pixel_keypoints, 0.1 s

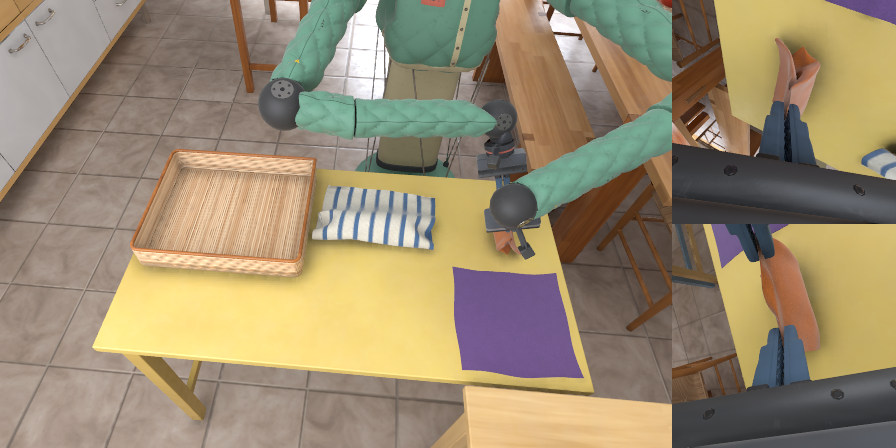R 429 -64 1104, 24 88 41, -94 10 33, 3. L 422 8 1048, 34 21 92, -94 11 33, 3. Base. Camera 943, 1 -60 -80

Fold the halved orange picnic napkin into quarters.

R644404522653467521647469519 L652494525649511523661508520
